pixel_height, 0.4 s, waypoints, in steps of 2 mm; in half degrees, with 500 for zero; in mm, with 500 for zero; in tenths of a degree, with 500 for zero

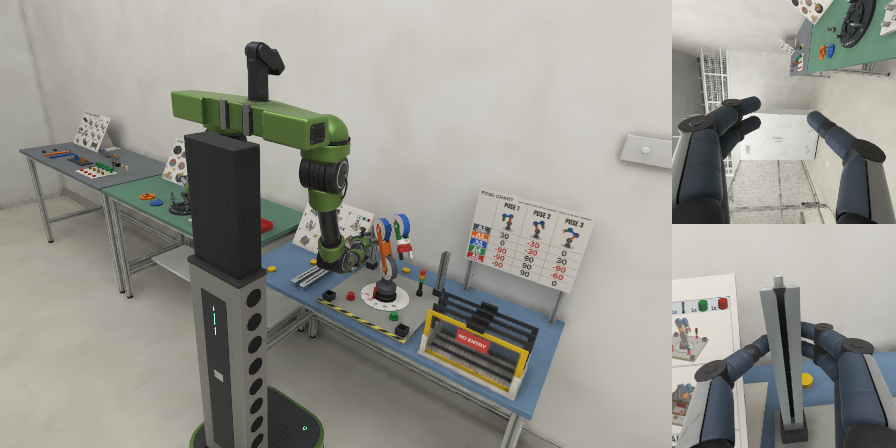R 241 866 1797, 64 0 77, 77 0 -64, 22, tips 0 -19 144, 12 20 146, -12 20 146. L -662 667 1776, -65 7 76, 5 100 -6, 49, tips 0 34 146, 12 -33 146, -12 -32 146. Base. Camera 1842, 3 41 91, 100 -6 0

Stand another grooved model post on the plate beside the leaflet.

R373238478500500500485t500528487i500472487m500471486 L181186588500500500499t500500500i500500500m500500500 B500500500
